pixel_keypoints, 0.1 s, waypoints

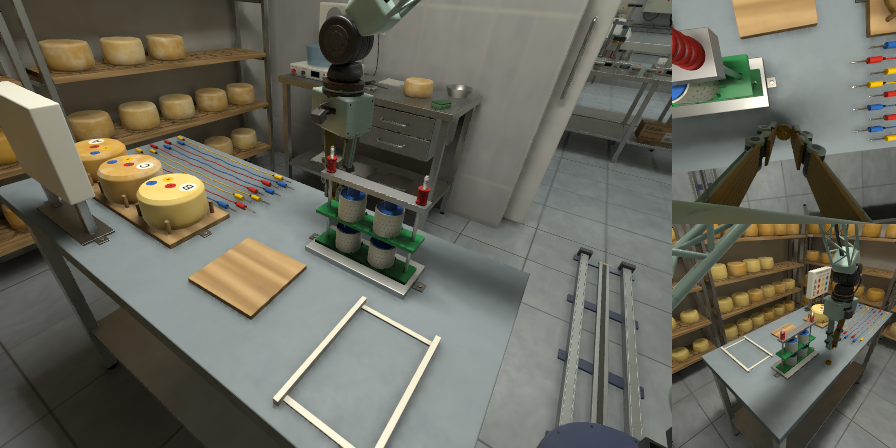R 0 -85 856, -6 82 57, -64 -47 60, 29. Base. Camera 496, 6 -82 -56

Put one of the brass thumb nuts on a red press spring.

R504329442508408451495401441 B500500500
